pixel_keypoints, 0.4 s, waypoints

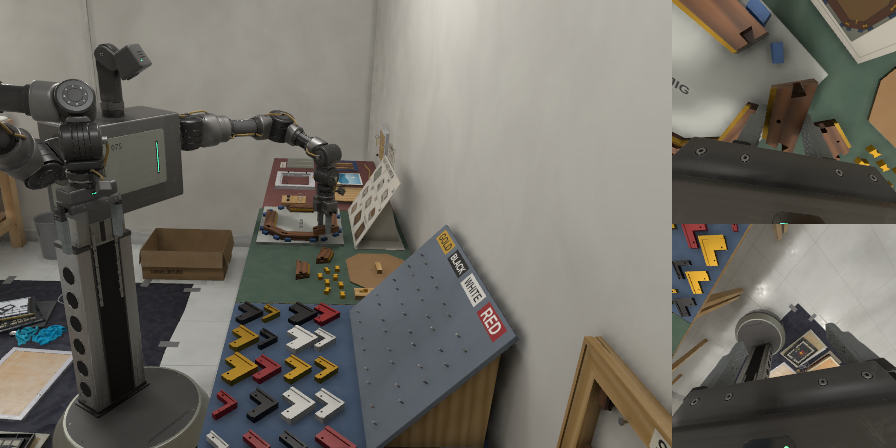R -510 31 1136, -5 93 37, -52 29 -80, 110. L -46 16 2060, -5 93 36, 52 34 -79, 46. Base. Camera 1643, 5 -93 -37

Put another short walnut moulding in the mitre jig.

R252439500 L490458525494505529484498520 B500500500
